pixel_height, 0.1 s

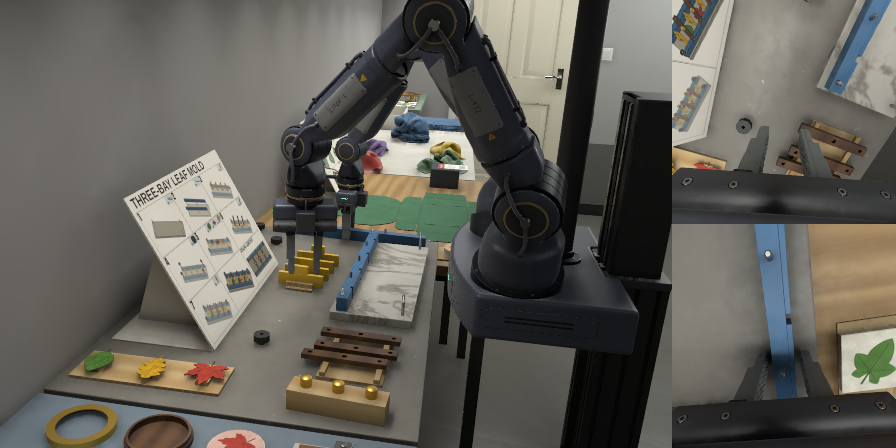R 51 551 1620, 0 100 0, 24 0 97, 37. L -43 439 1092, 0 100 0, 100 0 8, 34. Base. Camera 570, 1 31 95, 100 -3 0

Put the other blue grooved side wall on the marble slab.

R347231019500500500463 L303265131 B500500500
